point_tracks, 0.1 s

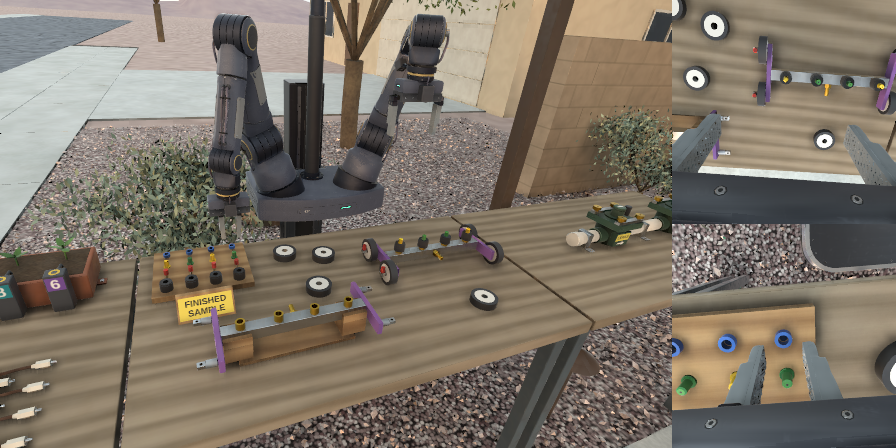R -309 28 1122, -6 88 47, 93 -12 35, 32. L 193 -239 965, -6 88 47, 93 -11 34, 110. Base. Camera 641, 6 -88 -47
0: (227.2, 195.1, 1.065)
1: (220.9, 233.5, 1.113)
2: (239.1, 231.3, 1.131)
10: (418.9, 78.9, 0.909)
11: (432.7, 128.2, 0.987)
12: (388.2, 129.7, 0.944)
base: (0.000, 0.000, 0.000)

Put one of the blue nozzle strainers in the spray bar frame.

0: (227.1, 198.5, 1.070)
1: (220.8, 236.5, 1.118)
2: (239.0, 234.2, 1.136)
10: (418.8, 78.8, 0.909)
11: (432.6, 128.2, 0.987)
12: (388.1, 129.7, 0.943)
